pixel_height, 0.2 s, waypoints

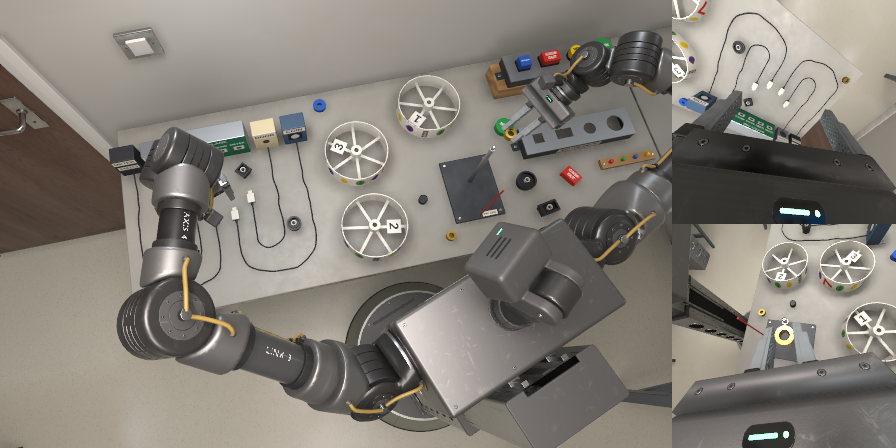R 402 1004 516, -60 71 -37, -52 0 85, 25. L -272 924 304, 0 100 0, -86 0 -51, 110. Base. Camera 1269, 0 96 28, 100 0 0

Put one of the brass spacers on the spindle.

R505135261500500500476 L202208345 B500500500
